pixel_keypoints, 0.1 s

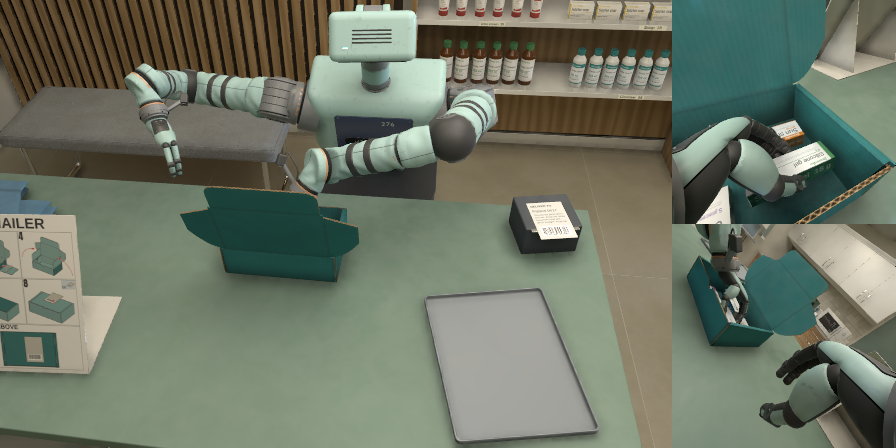R -365 -127 1419, 13 87 47, 34 40 -85, 35, tips 13 15 104, 18 63 105, 4 63 105. L -158 18 1391, -57 42 71, 20 -77 61, 25, tips 13 -20 104, 18 -57 105, 3 -57 105. Base. Camera 967, -4 -75 -67

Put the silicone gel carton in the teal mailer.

R326340500338409502341422498t500500500m500501500 L458482507431509503428524510t501484496i500511497m500506498 B500500500
